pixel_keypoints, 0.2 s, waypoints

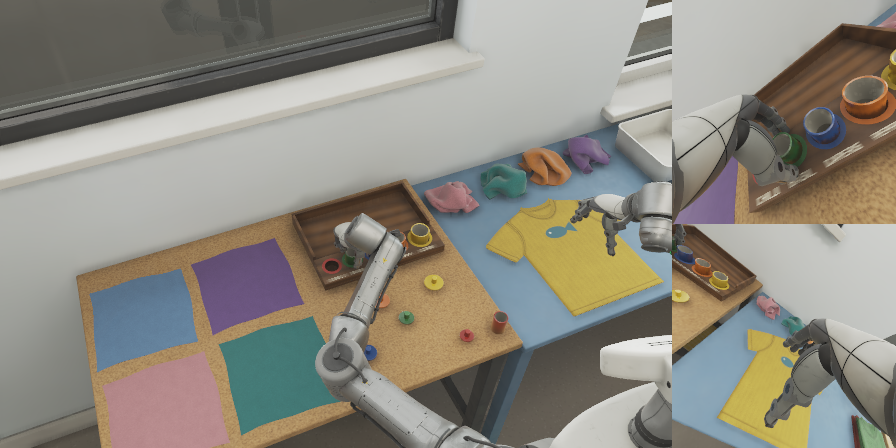R 628 26 1513, 2 69 73, -38 -67 64, 104, tips 9 -10 133, 25 112 135, 7 113 135, -11 113 131. L 45 85 1687, 1 69 73, 38 67 -64, 53, tips 13 -16 134, 25 -85 136, 7 -86 135, -11 -44 68. Base. Camera 1338, -2 -68 -73

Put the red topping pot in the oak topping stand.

R769462500770540500738489500 L516500500522561498509529501t500500500i500500500m500500500r500500503 B500500500
